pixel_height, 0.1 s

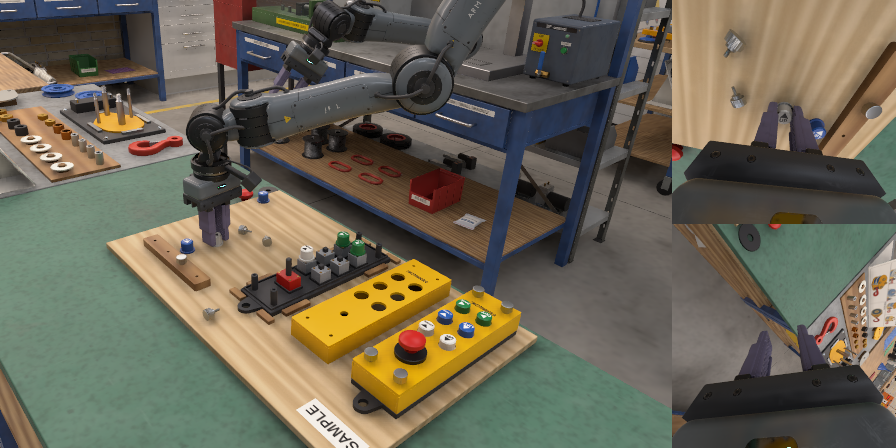R -110 381 1352, -53 84 -10, -80 -53 -26, 38. L -199 532 942, 0 100 0, -64 0 -77, 20. Base. Camera 565, 2 47 88, 100 -5 0

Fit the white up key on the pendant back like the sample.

R281096183 L215229044500500500480 B500500500
